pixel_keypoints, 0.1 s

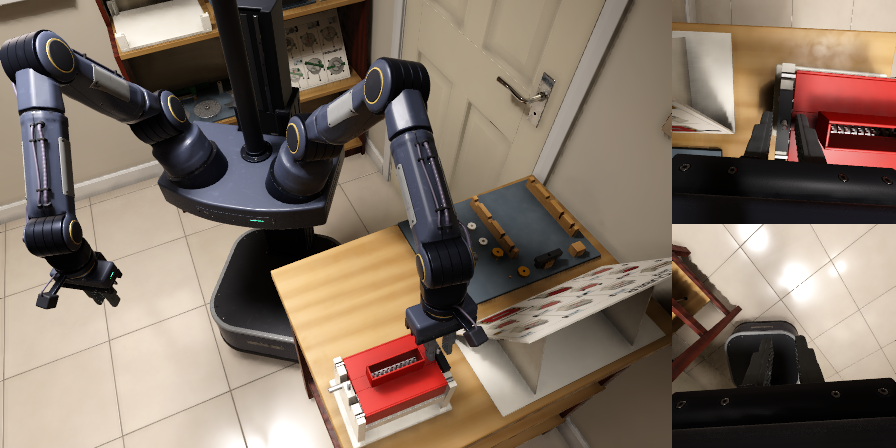R -479 157 985, 3 62 79, -99 -11 12, 24. L 185 227 850, 10 76 65, -94 29 -20, 24. Base. Camera 969, -3 -62 -79

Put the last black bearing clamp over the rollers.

R246564500 L610604468595678470616664471 B500500500
